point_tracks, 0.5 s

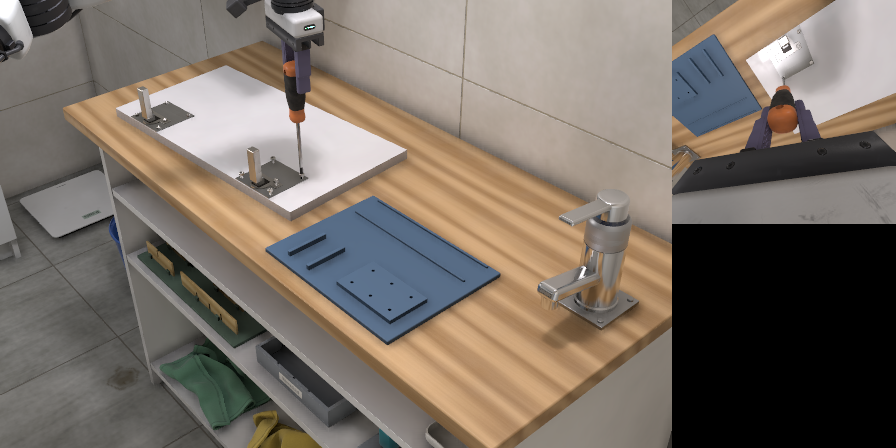R -60 -226 1344, 4 82 57, -46 -49 74, 31. Camera 778, -4 -82 -57
0: (291.6, 5.5, 1.275)
1: (303.8, 85.4, 1.325)
2: (289.8, 73.3, 1.363)

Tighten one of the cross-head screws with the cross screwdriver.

0: (290.8, 6.9, 1.271)
1: (286.8, 85.7, 1.326)
2: (304.7, 76.4, 1.352)
